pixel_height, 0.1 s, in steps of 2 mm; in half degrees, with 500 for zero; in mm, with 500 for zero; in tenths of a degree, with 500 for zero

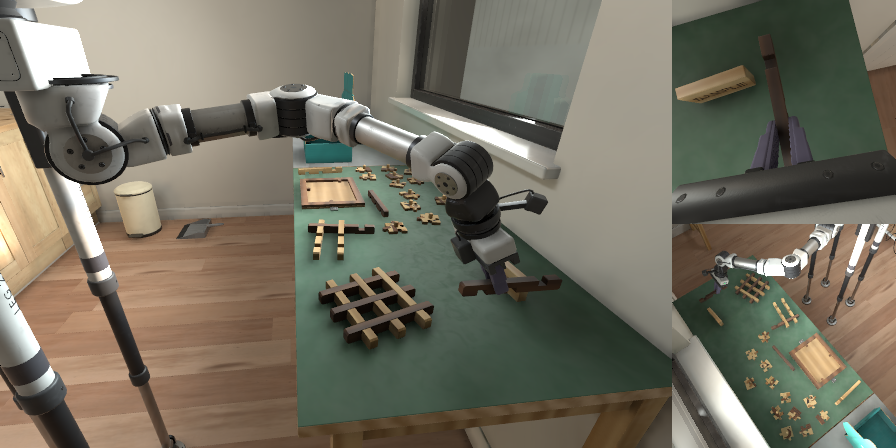R 277 344 474, 44 90 5, 12 0 -99, 14. Base. Camera 1254, 0 45 89, 100 -1 0

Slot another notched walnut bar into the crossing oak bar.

R495276459500500500486 B500500500
